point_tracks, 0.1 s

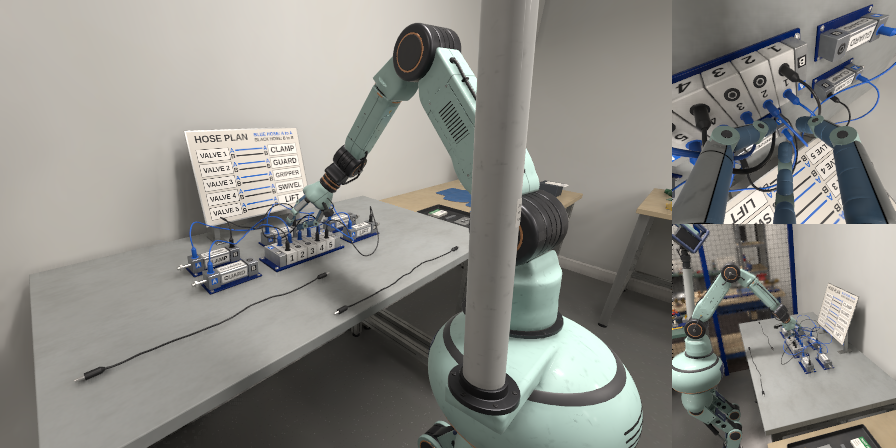R -124 -7 1005, -65 69 31, -76 -63 -20, 28, tips 0 -18 147, 20 13 148, -20 13 149. Base. Camera 1321, 3 -93 -36
0: (319.5, 192.7, 0.968)
1: (300.6, 225.7, 1.010)
2: (288.5, 215.9, 1.000)
3: (0.000, -0.018, 0.147)
4: (0.020, 0.013, 0.148)
5: (-0.020, 0.013, 0.149)
base: (0.000, 0.000, 0.000)

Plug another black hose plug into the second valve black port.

0: (319.6, 173.7, 0.941)
1: (303.4, 209.0, 0.988)
2: (291.9, 201.8, 0.979)
4: (0.016, 0.009, 0.147)
5: (-0.016, 0.010, 0.147)
